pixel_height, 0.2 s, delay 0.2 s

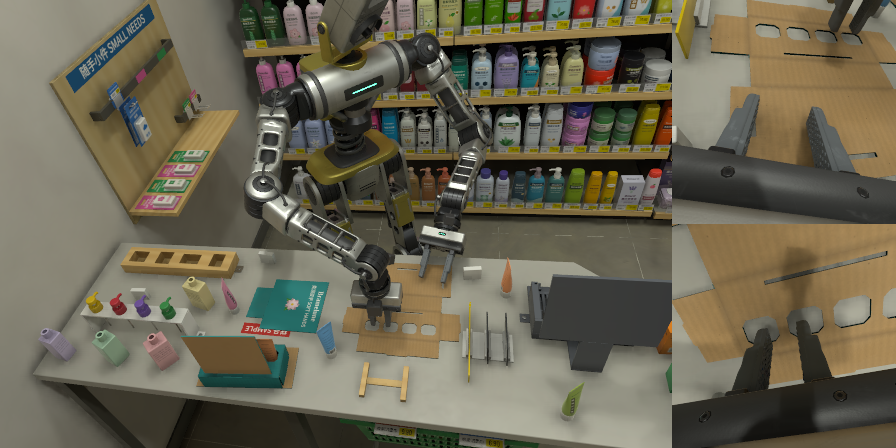R -45 998 706, 0 100 0, 98 0 -20, 25. L 96 1002 831, -38 48 -79, -90 0 43, 46. Base. Camera 1027, -10 68 72, 99 15 0

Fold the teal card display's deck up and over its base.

R380324010500500500500 L432276019 B500500500
